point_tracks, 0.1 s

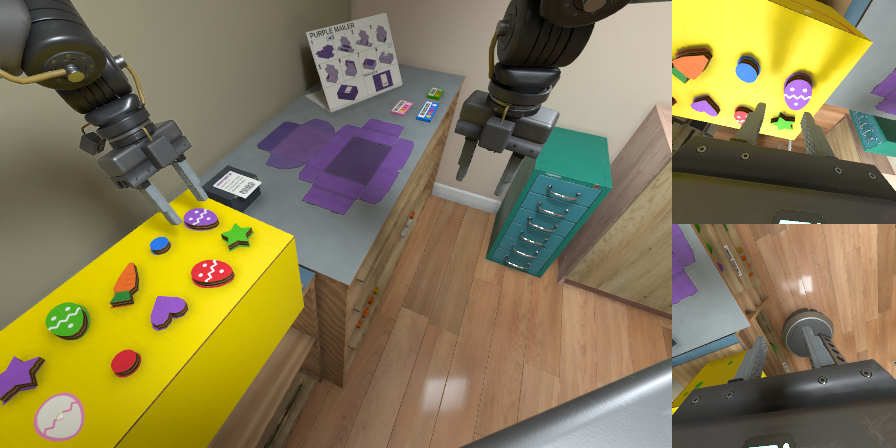R 226 -70 511, 0 68 73, 81 43 -40, 50. L -242 -30 532, 34 75 57, 43 -66 62, 50. Base. Head -18 47. Camera 674, 0 -68 -73
0: (510.3, 105.1, 0.424)
1: (458.9, 170.0, 0.525)
2: (503.4, 186.8, 0.497)
10: (135.0, 137.8, 0.464)
11: (200.4, 191.4, 0.554)
12: (169.6, 218.5, 0.510)
base: (0.000, 0.000, 0.000)
head: (-0.316, 0.817)

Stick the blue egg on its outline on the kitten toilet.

0: (510.2, 105.2, 0.424)
1: (458.8, 170.0, 0.526)
2: (503.3, 186.7, 0.498)
10: (135.3, 137.8, 0.465)
11: (200.7, 191.4, 0.554)
12: (169.8, 218.5, 0.511)
base: (0.000, 0.000, 0.006)
